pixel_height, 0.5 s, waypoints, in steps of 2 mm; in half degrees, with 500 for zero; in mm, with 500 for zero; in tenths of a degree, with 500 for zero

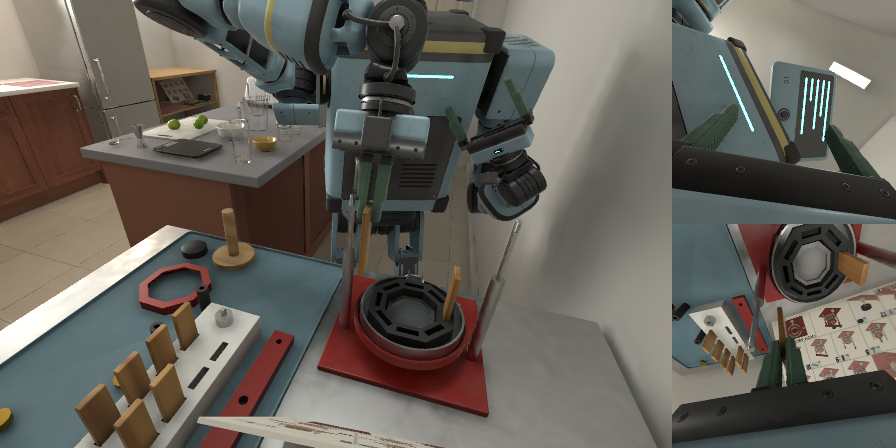R 50 199 379, -10 94 -33, 96 0 -29, 7. L 281 102 677, -59 -79 14, 63 -56 -53, 110. Base. Camera 1337, 2 50 87, 100 -3 0

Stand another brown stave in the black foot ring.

R386244535500499500493 L477099617 B500500500
